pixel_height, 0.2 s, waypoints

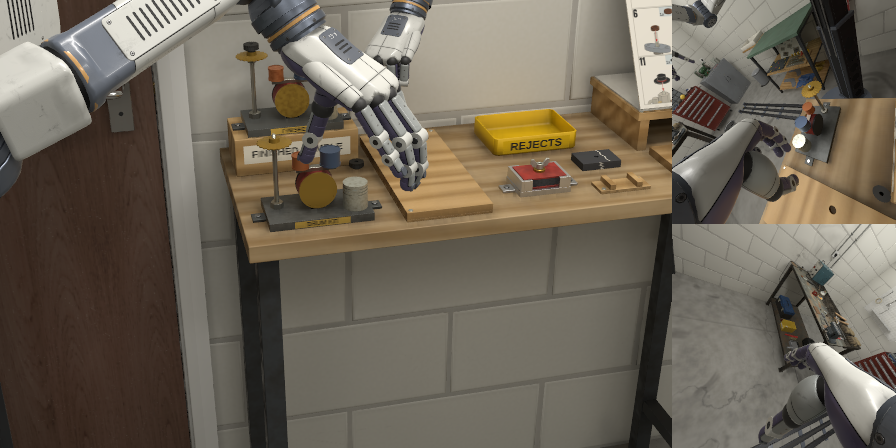R 17 415 937, 0 100 0, 91 0 -40, 96, tips 15 -12 123, 21 106 124, 4 106 125, -13 107 122, -28 104 102. L 65 588 1573, 0 100 0, 50 0 87, 34, tips 15 -23 125, 24 -71 125, 6 -71 126, -10 -40 67, -22 -39 59. Base. Camera 757, -1 46 89, 100 2 0

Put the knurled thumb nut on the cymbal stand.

R359160342t500500500 L374096162500500500501t500500500i500500501m500500500r500500500l500500500 B500500500
